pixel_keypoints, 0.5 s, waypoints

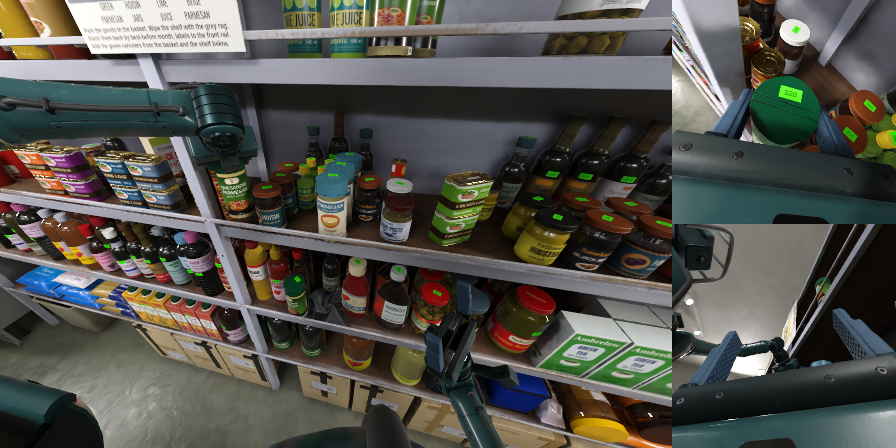R 183 144 360, -28 -83 -49, 67 -53 52, 105. L -245 -141 509, -38 6 92, 88 -28 38, 66. Base. Head 10 35. Camera 1439, 0 -82 -57

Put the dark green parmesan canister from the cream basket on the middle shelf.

R614691501 L417364796438387729411390772 B500500500
